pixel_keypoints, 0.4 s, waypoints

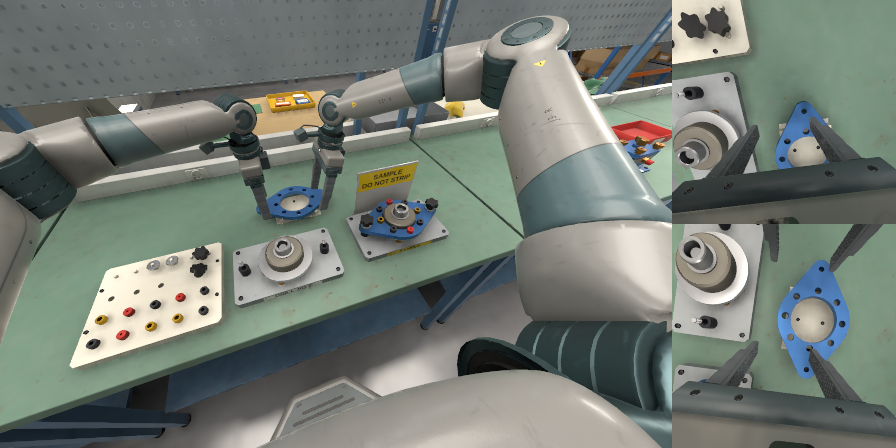R -54 -91 703, -21 71 67, -33 -70 63, 92. L -215 -60 673, 1 68 74, -33 -69 64, 92. Base. Camera 526, 0 -67 -74

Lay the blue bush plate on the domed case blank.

R484398571490461578481431570 L416417570424449559428482567 B500500500
